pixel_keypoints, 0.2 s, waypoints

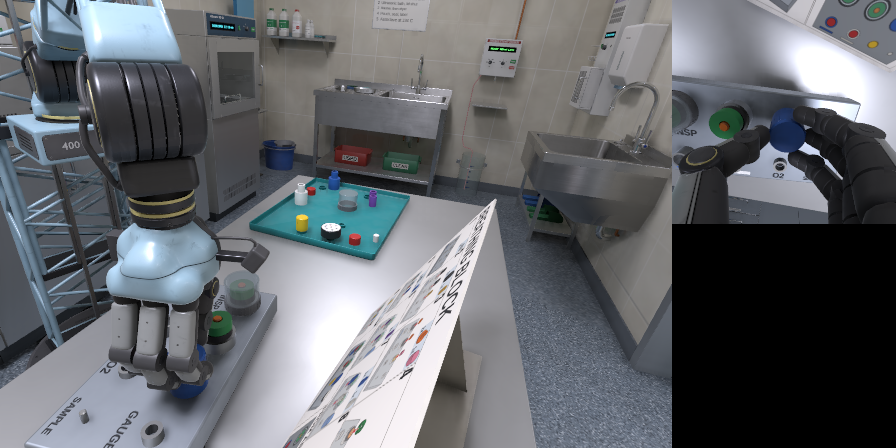R -180 151 451, -6 90 44, -12 43 -90, 39, tips 0 -28 175, 30 19 175, 0 34 179, -30 17 175. Base. Camera 439, 6 -90 -43

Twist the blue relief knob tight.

R337561495365671477334705516t500518494i500501500m500479495r500500500 B500500499
